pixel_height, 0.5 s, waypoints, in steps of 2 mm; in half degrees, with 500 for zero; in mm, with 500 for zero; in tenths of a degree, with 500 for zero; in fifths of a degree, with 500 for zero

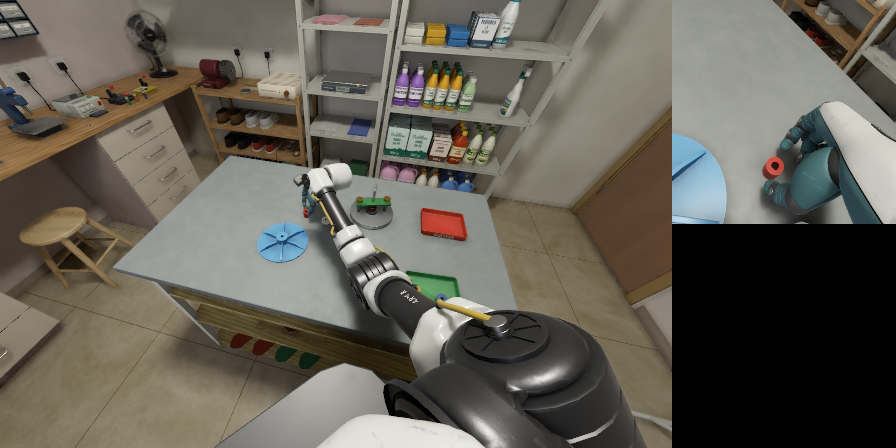R -95 582 628, -26 96 -11, -38 1 93, 23, tips 15 20 124, 15 73 125, 7 43 72, -10 41 61, -21 39 56. Base. Head -33 45. Camera 1460, 1 73 69, 100 -2 0

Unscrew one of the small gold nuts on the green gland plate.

R335197461499552462500t500500500i500500500m499500502r500499504l500500503 B500500500
